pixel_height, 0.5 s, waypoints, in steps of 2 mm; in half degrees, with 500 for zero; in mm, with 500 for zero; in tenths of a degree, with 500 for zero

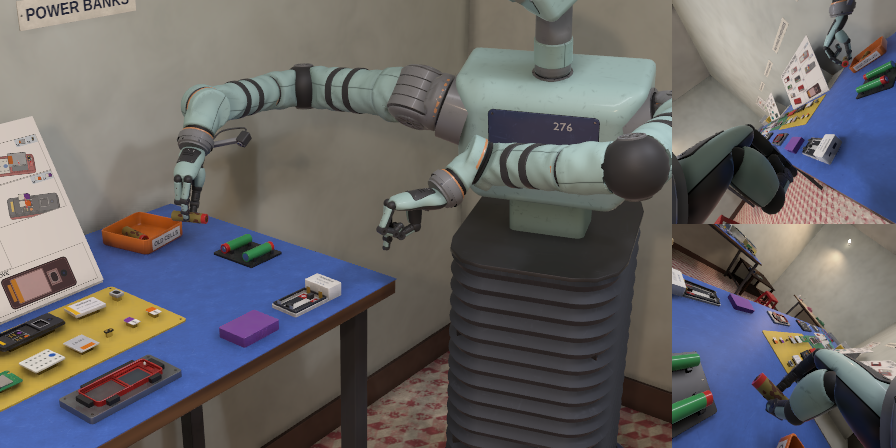R -265 626 1596, -4 99 -16, -29 -16 -94, 5, tips 13 27 104, 13 52 105, 6 38 53. L 75 622 1435, -38 91 -17, 83 42 38, 0, tips 18 -37 67, 15 -38 104, 5 -36 62. Base. Camera 1529, 0 38 93, 100 1 0

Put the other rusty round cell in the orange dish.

R153207442504549499495t501513496i502487496 L386244454t500499500i500499501m500500500 B500500500
